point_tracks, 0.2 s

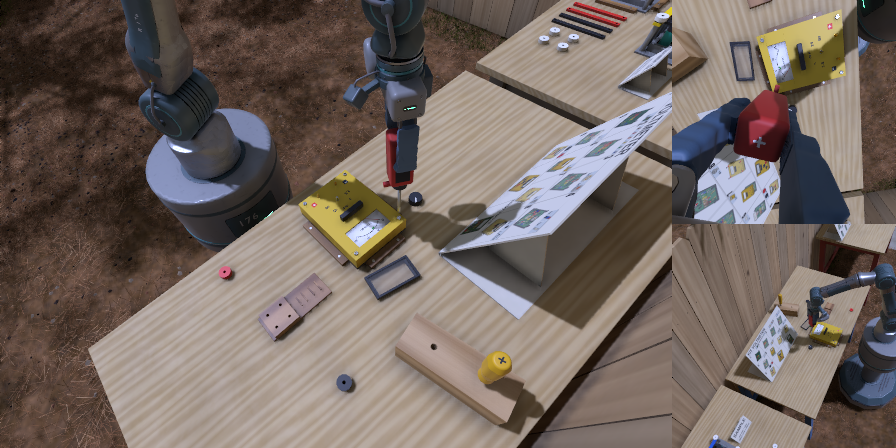R 107 -136 620, 13 55 83, -14 -81 56, 41. Base. Camera 697, -13 -53 -84
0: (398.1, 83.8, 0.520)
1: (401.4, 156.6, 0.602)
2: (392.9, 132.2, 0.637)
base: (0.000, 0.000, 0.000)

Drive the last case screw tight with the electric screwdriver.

0: (397.0, 85.7, 0.524)
1: (399.3, 154.9, 0.610)
2: (392.9, 136.3, 0.636)
